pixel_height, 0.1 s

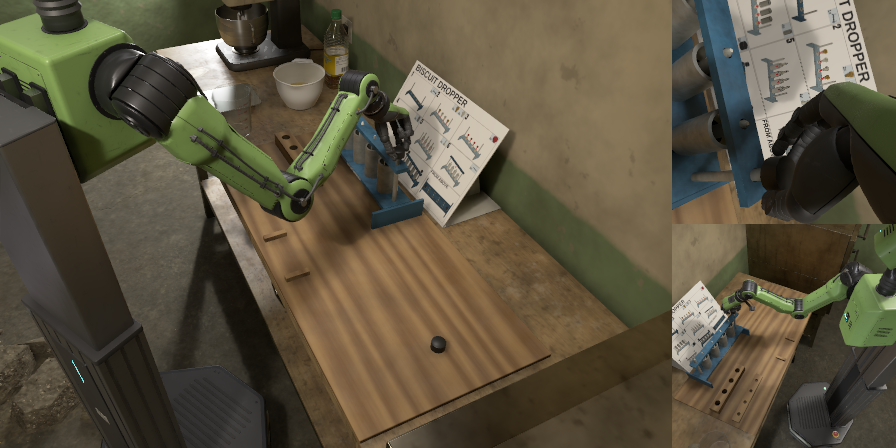R 153 748 1108, 31 91 -26, 50 8 86, 34, tips 15 22 124, 24 71 126, 6 72 125, -10 40 66. Base. Camera 969, 0 66 75, 100 0 0

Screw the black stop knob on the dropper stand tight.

R396150222486465479491t500504500i500495500m500495500r500500500 B500500500
